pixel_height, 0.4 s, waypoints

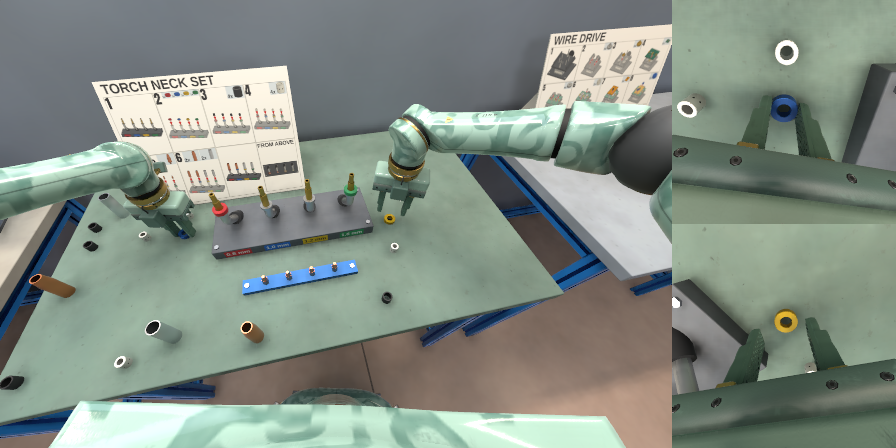R 138 460 385, -1 100 1, 97 1 -23, 47. L -376 493 337, 0 100 0, 100 0 -3, 27. Base. Camera 508, 0 81 59, 100 0 0

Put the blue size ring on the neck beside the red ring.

L181229020500500500474 B500500499
